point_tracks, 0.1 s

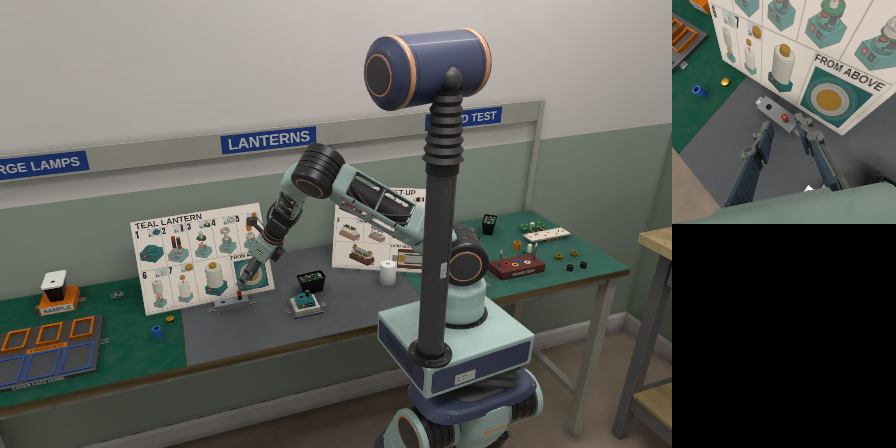R -269 162 1566, -49 69 54, 36 -41 84, 39. Base. Camera 907, -2 -91 -42
0: (261.9, 250.6, 1.501)
1: (240.5, 281.8, 1.541)
2: (250.3, 272.1, 1.590)
base: (0.000, 0.000, 0.000)

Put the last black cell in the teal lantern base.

0: (260.6, 251.8, 1.505)
1: (240.0, 282.1, 1.549)
2: (248.3, 274.0, 1.591)
